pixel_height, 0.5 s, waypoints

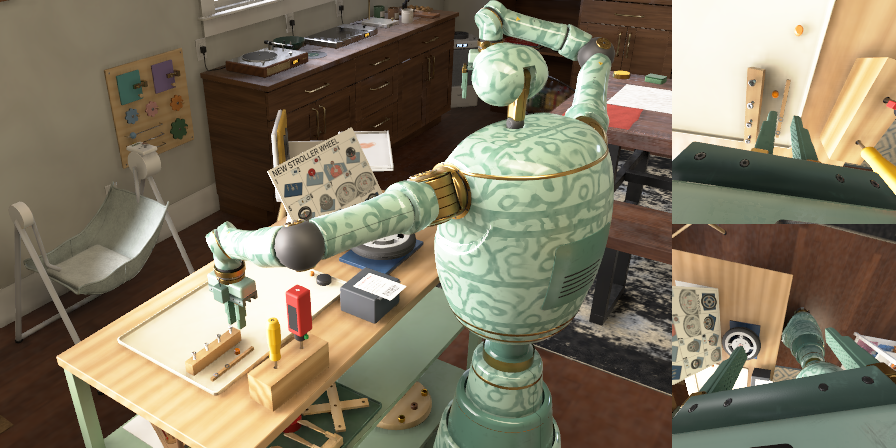R 405 600 1863, 0 100 0, 98 0 -21, 110. L -259 938 1284, 1 100 0, 78 0 -62, 20. Base. Camera 1050, -1 47 88, 100 3 0

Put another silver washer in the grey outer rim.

R485093449500500499500 L224353049499496501500 B500500501
